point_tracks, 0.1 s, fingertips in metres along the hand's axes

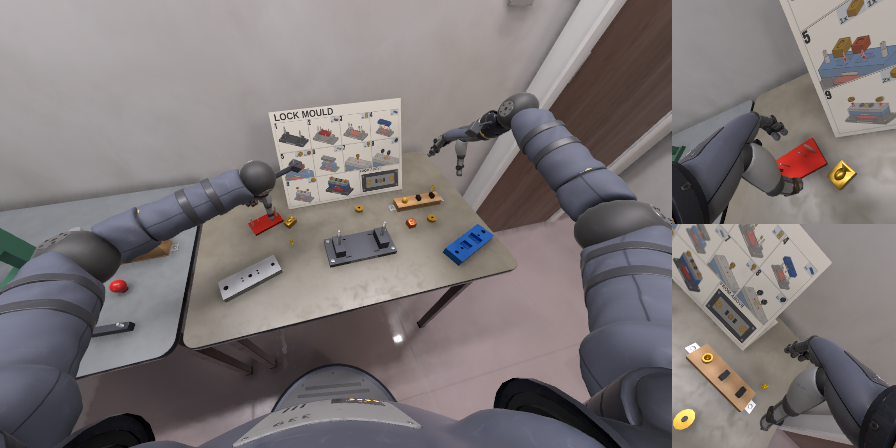R 344 -195 707, 0 64 77, -47 -68 56, 96, tips 15 -12 123, 21 106 124, 4 106 125, -13 107 122, -28 104 102. L -218 -49 682, -1 62 79, 62 62 -48, 70, tips 15 -4 124, 24 -89 125, 6 -89 125, -10 -40 66, -22 -39 60. Camera 566, 0 -63 -77
0: (460.4, 124.0, 0.614)
1: (458.4, 171.3, 0.674)
2: (430.8, 152.0, 0.739)
3 thumb: (0.015, -0.012, 0.123)
4 index: (0.021, 0.106, 0.124)
5 middle: (0.004, 0.106, 0.125)
6 ring: (-0.013, 0.107, 0.122)
7 little: (-0.028, 0.104, 0.102)
10: (252.1, 176.2, 0.587)
11: (270.3, 216.0, 0.660)
12: (256.7, 198.6, 0.704)
13 thumb: (0.015, -0.004, 0.124)
14 index: (0.024, -0.089, 0.125)
15 middle: (0.006, -0.089, 0.125)
16 ring: (-0.010, -0.040, 0.066)
17 little: (-0.022, -0.039, 0.060)

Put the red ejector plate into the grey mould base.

0: (460.3, 124.0, 0.614)
1: (458.3, 171.3, 0.674)
2: (430.8, 152.0, 0.739)
10: (254.9, 184.3, 0.611)
11: (272.2, 221.9, 0.683)
12: (258.8, 204.6, 0.727)
14 index: (0.024, -0.090, 0.125)
16 ring: (-0.010, -0.040, 0.067)
17 little: (-0.021, -0.040, 0.060)
